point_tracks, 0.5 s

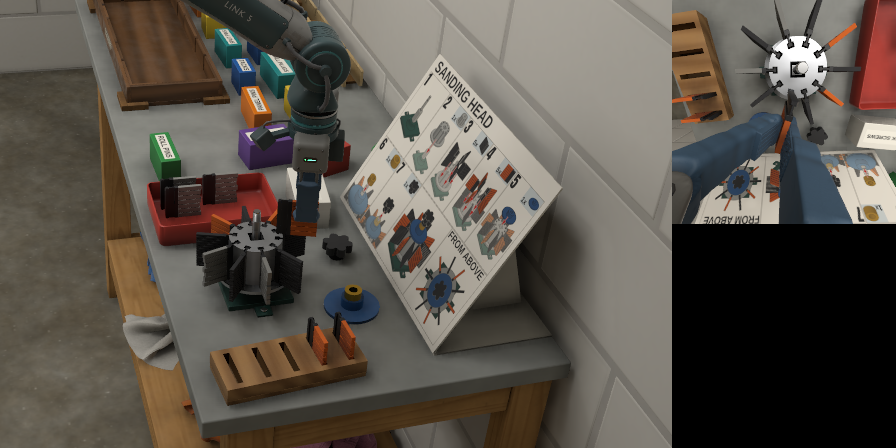R -43 -15 1554, -8 83 55, 2 -55 84, 5. Camera 993, 8 -83 -55
0: (310.9, 140.4, 1.488)
1: (305.1, 217.5, 1.544)
2: (305.9, 208.3, 1.565)

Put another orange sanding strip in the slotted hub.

0: (309.3, 150.7, 1.497)
1: (303.5, 226.1, 1.555)
2: (304.2, 218.6, 1.572)
